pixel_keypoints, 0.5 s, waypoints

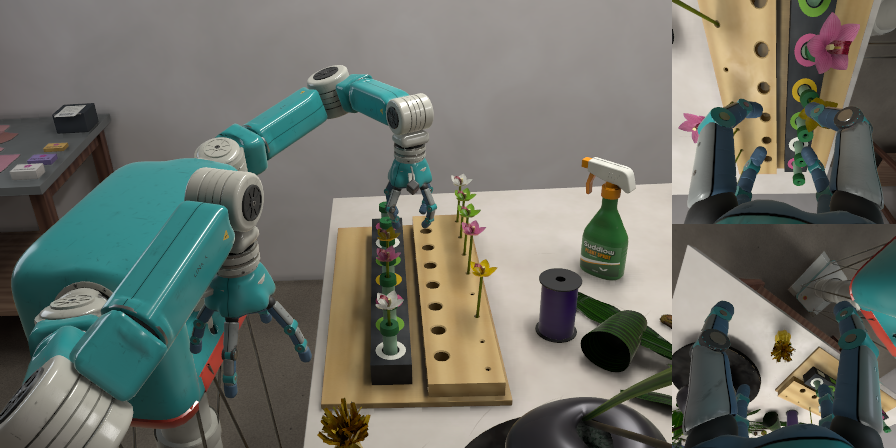R -110 159 899, 7 88 48, 20 -48 85, 126, tips 0 -73 123, 72 0 123, 0 72 123, -72 0 123. L 147 -16 1409, 5 87 48, -72 37 -59, 64, tips 0 39 123, 39 0 123, 0 -39 123, -39 0 123. Base. Camera 869, -7 -88 -47

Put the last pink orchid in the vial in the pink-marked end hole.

R401566500 L633399506615492507643468509t500499500i500500500m500500500r500500500 B500500500
